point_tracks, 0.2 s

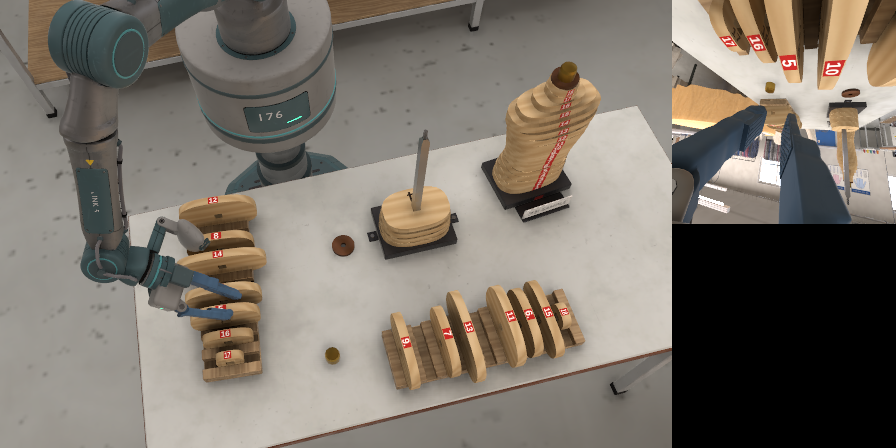R -200 143 1207, 83 36 43, 22 -92 33, 23. Base. Camera 1283, -5 -48 -88
0: (173.0, 277.1, 1.155)
1: (228.2, 307.7, 1.200)
2: (234.5, 286.2, 1.214)
base: (0.000, 0.000, 0.000)

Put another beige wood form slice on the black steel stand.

0: (159.8, 280.3, 1.139)
1: (212.3, 308.1, 1.205)
2: (214.9, 286.9, 1.225)
